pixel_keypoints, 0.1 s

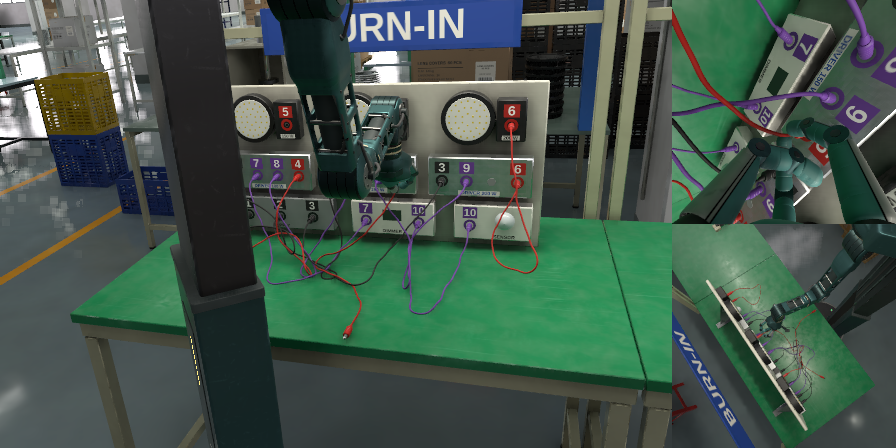R 154 -91 1472, 24 38 89, 16 -92 35, 19, tips 0 30 106, 10 6 150, -9 5 149. Base. Camera 676, -7 -92 -39

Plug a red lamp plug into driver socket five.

R553410500560459498562428502t500500500i511507503m487507504 B500500500
